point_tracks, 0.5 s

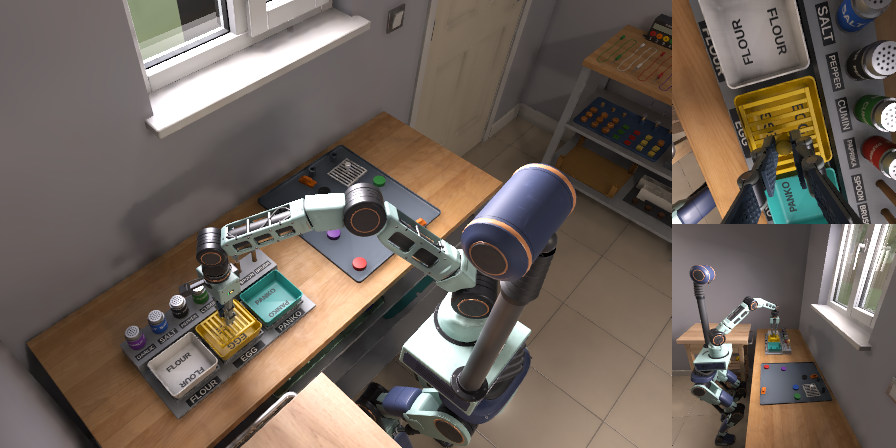R -289 236 1421, -4 66 75, -71 -55 45, 18. Base. Camera 1364, 4 -65 -76
0: (219.3, 286.8, 1.331)
1: (229.4, 317.5, 1.412)
2: (220.4, 308.4, 1.429)
base: (0.000, 0.000, 0.000)

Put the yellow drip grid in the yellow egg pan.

0: (219.7, 290.5, 1.342)
1: (227.5, 318.1, 1.429)
2: (222.9, 313.3, 1.437)
